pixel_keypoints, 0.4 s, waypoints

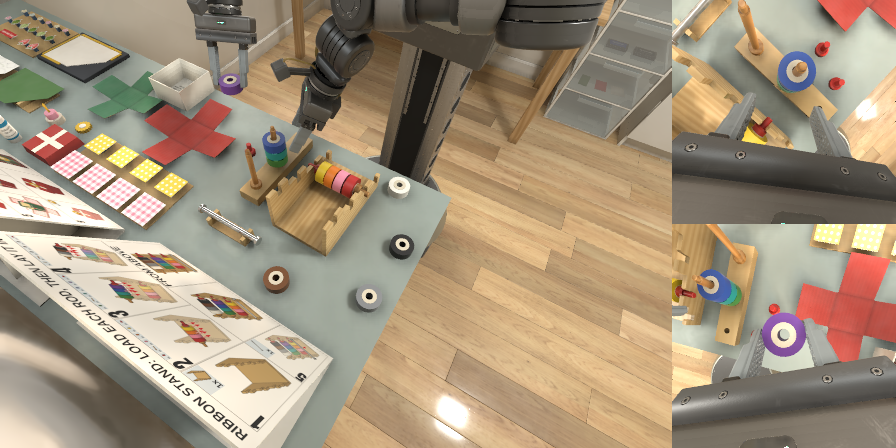R -229 -312 726, -8 86 51, -99 -10 2, 48. L -81 -188 696, -46 48 75, 0 -84 54, 66. Camera 1437, 3 -53 -84

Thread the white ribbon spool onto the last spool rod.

R424210449441311454413307454 L548335489525368505510408510
